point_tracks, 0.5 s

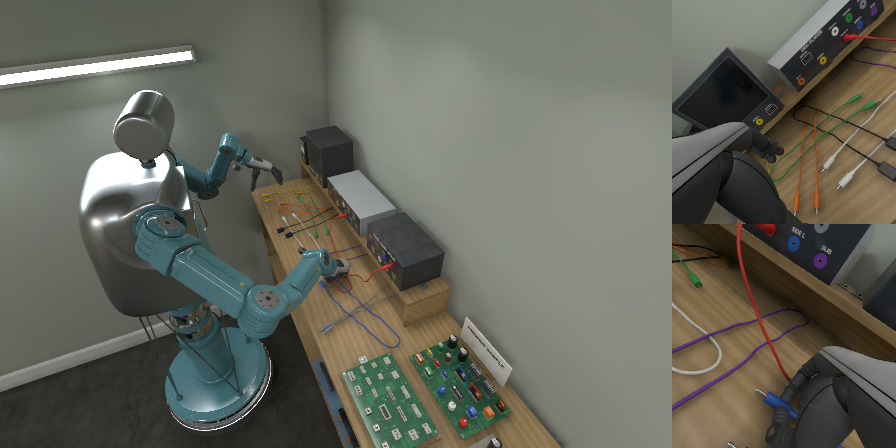R 0 197 1238, -11 68 73, 85 -31 42, 0, tips 18 36 106, 19 56 108, 7 44 66. L -283 -158 1431, 4 78 62, -92 28 -29, 96, tips 15 12 123, 21 -106 124, 4 -106 125. Base. Camera 1743, -4 -78 -62
0: (339.1, 258.4, 1.150)
1: (332.5, 279.9, 1.233)
2: (337.4, 277.8, 1.242)
3: (0.018, 0.036, 0.106)
4: (0.019, 0.056, 0.108)
5: (0.007, 0.044, 0.066)
10: (260.6, 158.0, 1.356)
11: (251.7, 187.8, 1.414)
12: (279.3, 180.9, 1.448)
13: (0.015, 0.012, 0.123)
14: (0.021, -0.106, 0.124)
15: (0.004, -0.106, 0.125)
base: (0.000, 0.000, 0.000)

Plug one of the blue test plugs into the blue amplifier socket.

0: (341.7, 236.6, 1.083)
1: (335.2, 259.8, 1.170)
2: (340.8, 258.5, 1.175)
3: (0.019, 0.045, 0.102)
4: (0.021, 0.046, 0.103)
5: (0.007, 0.045, 0.062)
10: (260.6, 157.9, 1.356)
11: (251.7, 187.8, 1.414)
12: (279.3, 180.8, 1.448)
